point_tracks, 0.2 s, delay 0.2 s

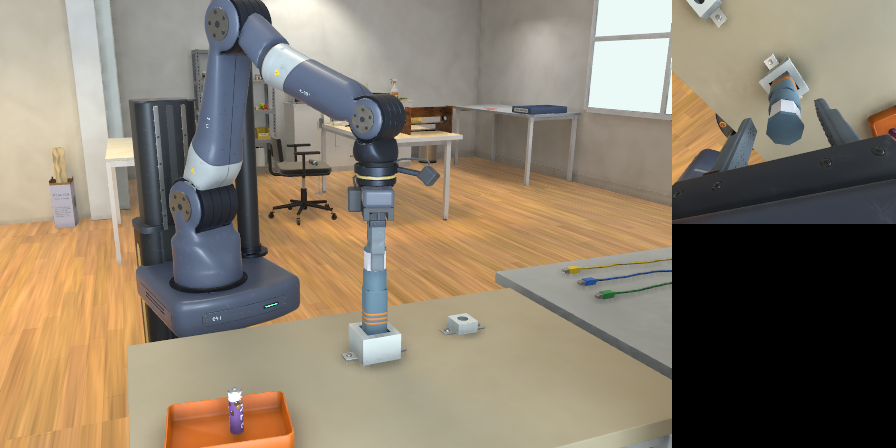R 64 52 974, 1 97 26, 2 26 -97, 70. Camera 480, -1 -97 -26
0: (375.1, 182.5, 0.943)
1: (372.2, 246.5, 1.018)
2: (376.6, 263.4, 0.931)

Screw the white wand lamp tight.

0: (357.4, 146.2, 0.950)
1: (365.8, 216.0, 1.012)
2: (369.2, 224.1, 0.923)
